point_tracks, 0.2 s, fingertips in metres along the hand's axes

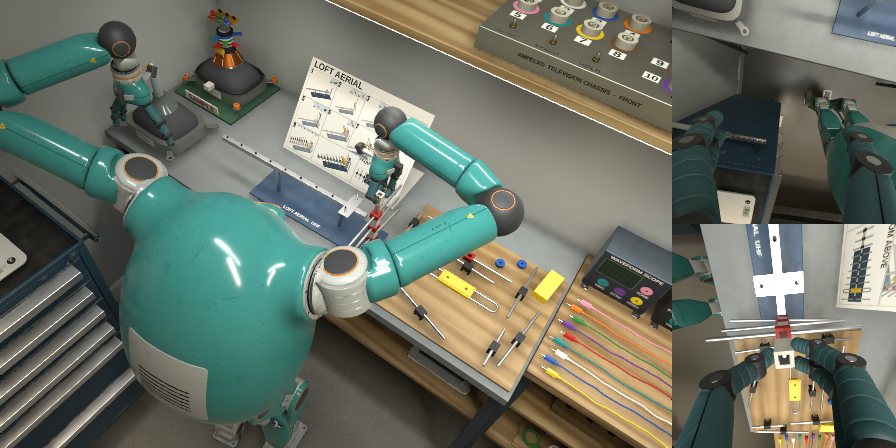R 109 -72 1303, -3 61 79, 59 -62 51, 15, tips 0 -16 145, 12 15 146, -12 16 146. L -453 -224 1228, -6 62 78, 89 39 -24, 126, tips 0 75 145, 12 -74 147, -12 -74 147. Base. Camera 1186, 6 -62 -78
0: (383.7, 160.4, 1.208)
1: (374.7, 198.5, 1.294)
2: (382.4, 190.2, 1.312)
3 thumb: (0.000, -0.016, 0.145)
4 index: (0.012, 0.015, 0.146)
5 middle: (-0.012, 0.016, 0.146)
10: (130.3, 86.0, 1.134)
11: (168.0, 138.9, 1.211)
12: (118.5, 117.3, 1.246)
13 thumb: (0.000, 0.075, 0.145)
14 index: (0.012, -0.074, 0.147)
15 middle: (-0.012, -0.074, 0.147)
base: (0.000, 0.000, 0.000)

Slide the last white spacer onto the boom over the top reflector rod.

0: (383.2, 163.3, 1.216)
1: (375.8, 199.2, 1.305)
2: (380.3, 194.4, 1.316)
3 thumb: (0.000, -0.003, 0.139)
4 index: (0.012, 0.003, 0.142)
5 middle: (-0.012, 0.004, 0.141)
10: (130.3, 86.1, 1.134)
11: (168.0, 139.0, 1.211)
12: (118.5, 117.4, 1.246)
